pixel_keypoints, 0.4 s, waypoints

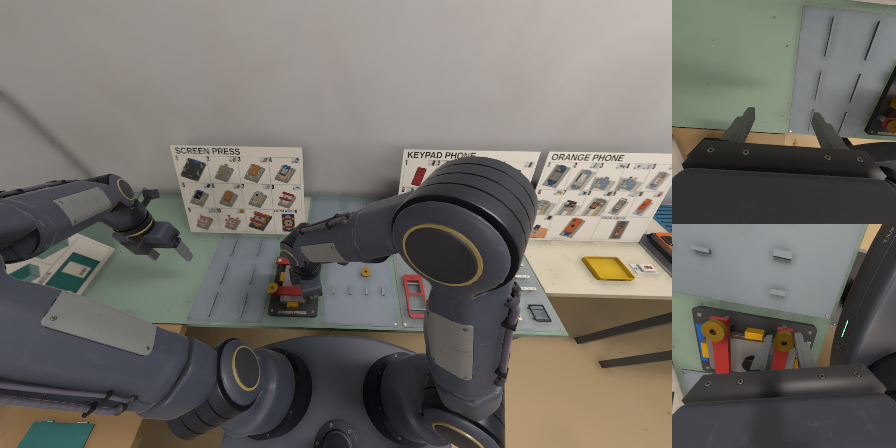R -66 179 625, 1 62 78, 23 76 -61, 29. L -441 84 599, 0 62 78, 100 3 -2, 82. Base. Camera 665, 0 -62 -79

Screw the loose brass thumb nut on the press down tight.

R471564499474584495477605504 L305505500 B500500500
